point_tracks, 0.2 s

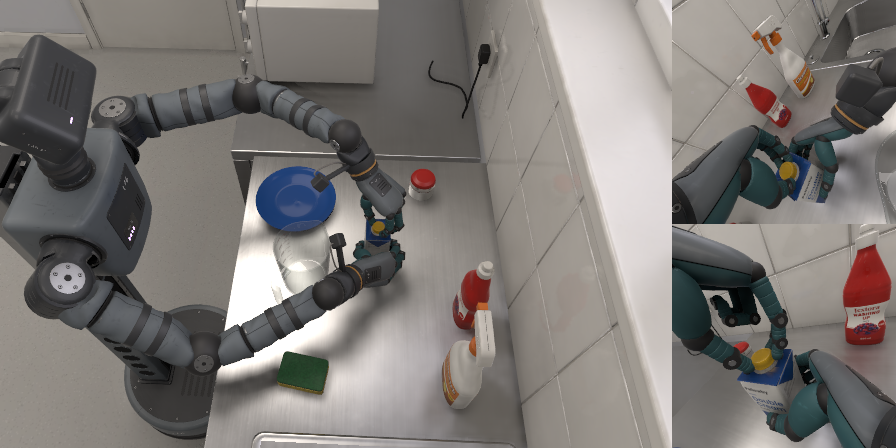R 91 48 1166, 1 -38 93, 100 0 -1, 49, tips 16 16 124, 22 79 125, 4 79 125, -12 79 122, -27 83 110. L 91 4 1096, 0 54 84, -79 -52 34, 18, tips 13 -30 124, 24 -63 125, 6 -63 125, -10 -41 57, -21 -41 52. Camera 1059, -1 -54 -84
0: (378.7, 268.4, 1.055)
1: (360.1, 243.9, 1.167)
2: (390.5, 244.1, 1.166)
3: (0.016, 0.016, 0.124)
4: (0.022, 0.079, 0.125)
5: (0.004, 0.079, 0.125)
6: (-0.012, 0.079, 0.122)
7: (-0.027, 0.083, 0.110)
10: (381.8, 191.1, 0.995)
11: (370.5, 220.3, 1.102)
12: (385.0, 229.4, 1.089)
13: (0.013, -0.030, 0.124)
14: (0.024, -0.063, 0.125)
15: (0.006, -0.063, 0.125)
16: (-0.010, -0.041, 0.057)
17: (-0.021, -0.041, 0.052)

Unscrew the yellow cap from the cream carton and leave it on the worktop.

0: (378.3, 269.0, 1.059)
1: (363.0, 244.8, 1.171)
2: (386.6, 244.9, 1.170)
3: (0.016, 0.055, 0.111)
4: (0.021, 0.058, 0.120)
5: (0.005, 0.068, 0.123)
6: (-0.012, 0.073, 0.121)
10: (381.3, 191.7, 0.994)
11: (373.0, 223.3, 1.097)
12: (382.4, 227.6, 1.091)
13: (0.020, -0.067, 0.106)
14: (0.020, -0.043, 0.117)
15: (0.005, -0.045, 0.117)
16: (-0.011, -0.042, 0.056)
17: (-0.021, -0.041, 0.051)
